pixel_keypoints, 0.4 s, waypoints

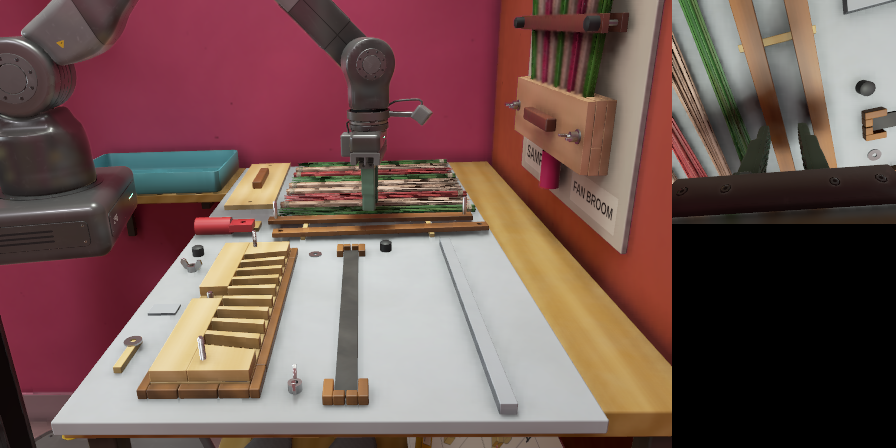R 58 -41 946, 4 94 34, -18 34 -92, 31. Base. Camera 349, -4 -94 -34

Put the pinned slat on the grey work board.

R531363514532460513532473513 B500500500
